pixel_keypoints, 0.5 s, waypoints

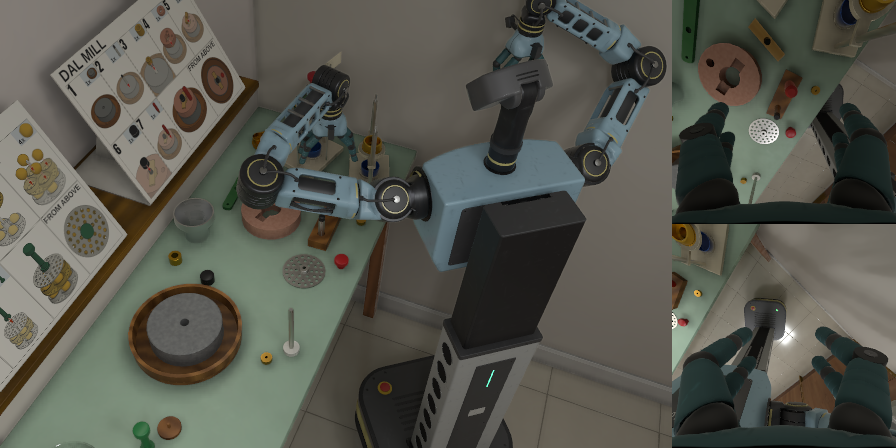R 442 -357 1668, -5 68 73, 93 -23 28, 65, tips 19 -41 131, 19 41 131, -19 40 131, -19 -41 131. L -20 -178 1703, -4 64 77, 99 -6 10, 112, tips 19 66 131, 19 -66 131, -19 -66 131, -19 66 131. Base. Camera 1386, 4 -68 -73

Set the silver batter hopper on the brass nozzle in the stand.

R690219500661287499693278501t500500500i500500500m500500500r500501500 L423429517449480512401476520t500500500i500500500m500500500 B500500500
